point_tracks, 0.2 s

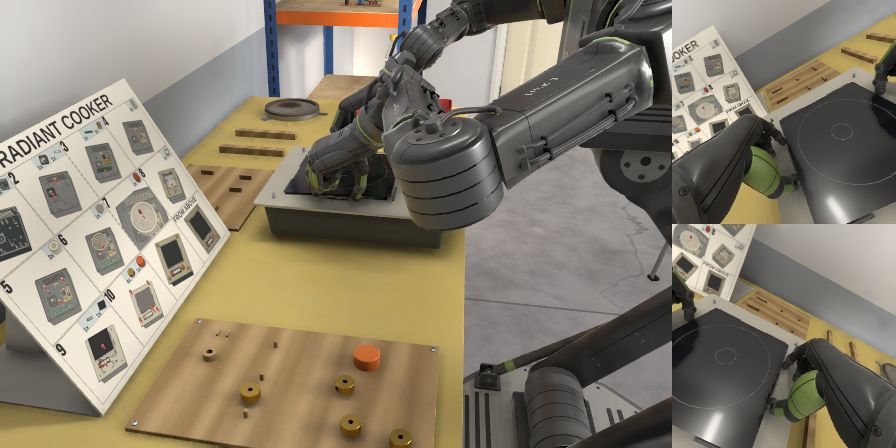R 37 -143 1166, -8 97 25, -98 -12 15, 32, tips 17 14 124, 16 79 125, 6 44 75, -10 40 67, -22 39 60. L 0 -52 997, 2 76 65, 98 12 -16, 31, tips 16 -15 124, 16 -79 125, 6 -43 74, -10 -40 66, -22 -39 60. Base. Camera 506, 0 -88 -47
0: (359.9, 84.0, 1.136)
1: (367.9, 149.4, 1.162)
2: (341.2, 146.8, 1.170)
3: (0.017, 0.014, 0.124)
4: (0.016, 0.079, 0.125)
5: (0.006, 0.044, 0.075)
6: (-0.010, 0.040, 0.067)
7: (-0.022, 0.039, 0.060)
10: (333.5, 128.2, 0.918)
11: (350.3, 192.8, 0.993)
12: (319.4, 189.4, 1.001)
13: (0.016, -0.015, 0.124)
14: (0.016, -0.079, 0.125)
15: (0.006, -0.043, 0.074)
16: (-0.010, -0.040, 0.066)
17: (-0.022, -0.039, 0.060)
base: (0.000, 0.000, 0.000)

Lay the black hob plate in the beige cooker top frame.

0: (360.0, 83.7, 1.135)
1: (367.6, 149.3, 1.161)
2: (341.4, 146.6, 1.168)
3: (0.026, 0.016, 0.124)
4: (0.017, 0.079, 0.125)
7: (-0.021, 0.039, 0.060)
10: (334.2, 127.6, 0.918)
11: (350.8, 191.8, 0.994)
12: (320.4, 188.5, 1.002)
13: (0.025, -0.015, 0.124)
14: (0.016, -0.078, 0.126)
15: (0.006, -0.044, 0.075)
17: (-0.021, -0.039, 0.060)
